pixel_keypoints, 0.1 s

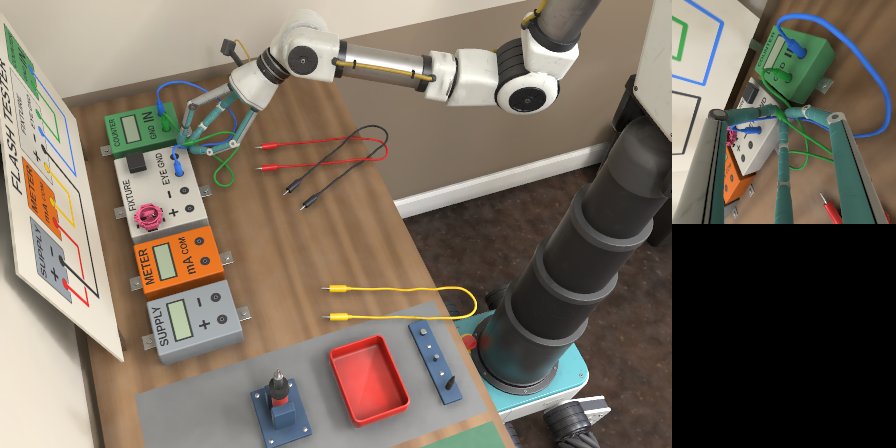R -266 -148 1199, -74 56 39, 59 24 77, 13, tips 0 -21 200, 8 3 199, -8 5 199. Base. Camera 981, 5 -55 -84

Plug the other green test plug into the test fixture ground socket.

R399318499352377504360383496t500509497i492496497m508496497 B500500500
